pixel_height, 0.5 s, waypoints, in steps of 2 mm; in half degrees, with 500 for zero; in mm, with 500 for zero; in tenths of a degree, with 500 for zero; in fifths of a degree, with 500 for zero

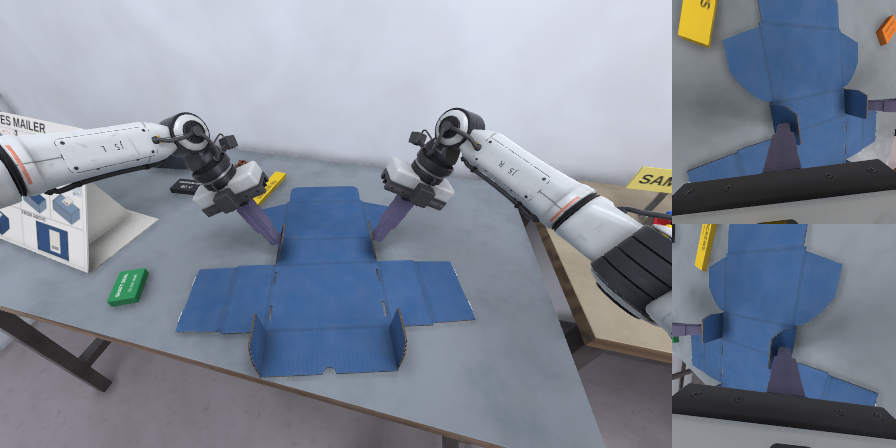R 95 431 445, -42 91 -2, 90 42 4, 0. L -135 431 435, 42 91 2, 91 -42 4, 0. Base. Head 0 42. Camera 1290, 0 67 74, 100 0 0

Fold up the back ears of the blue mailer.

R358245412499500519500 L294247413501500480500 B500500500
